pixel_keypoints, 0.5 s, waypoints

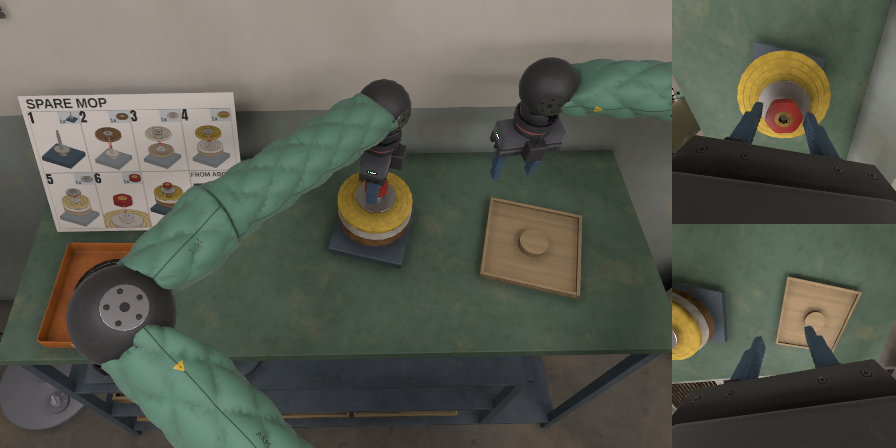R 333 -102 1007, 1 53 85, 99 -13 7, 56. L 79 -76 1038, 1 54 84, 28 -81 51, 57. Camera 1007, -1 -53 -85

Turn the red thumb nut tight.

L543379500534417500544463500
